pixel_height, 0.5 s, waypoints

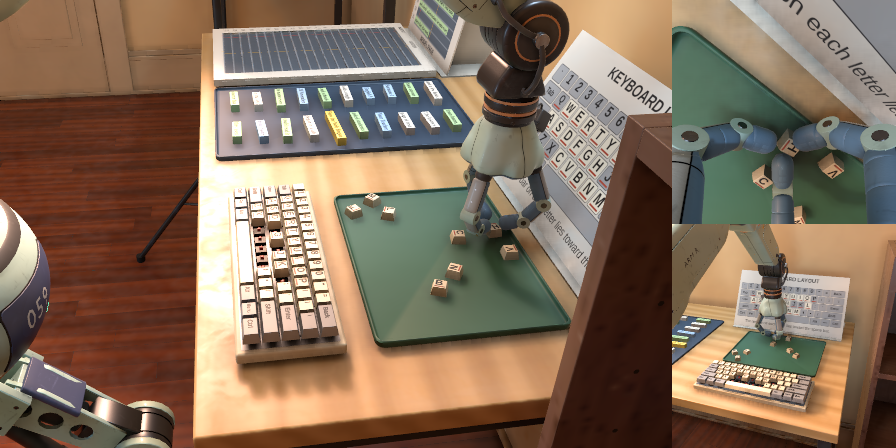R 201 468 709, 0 100 0, 33 0 -95, 16, tips 0 -15 131, 15 8 132, -14 7 132. Base. Camera 480, 1 55 84, 100 -1 0

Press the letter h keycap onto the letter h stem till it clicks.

R488217025500498500484t500501500i496499498m504499498 B500500500
